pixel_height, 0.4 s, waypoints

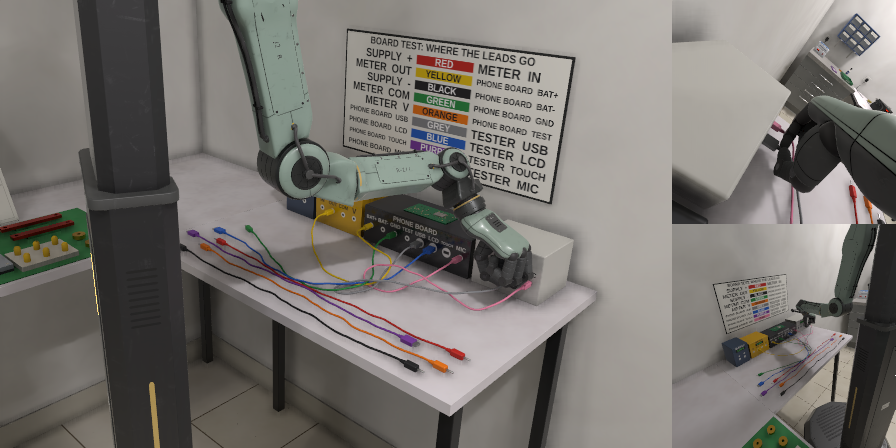R 350 603 1172, 7 100 -2, 76 -6 -65, 0, tips 22 44 129, 25 62 131, 9 53 79, -13 50 70. Base. Camera 643, 1 38 93, 100 -3 0

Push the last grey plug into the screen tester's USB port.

R504286040500500500500t501506497i501495497m500501499r500500500 B500500500
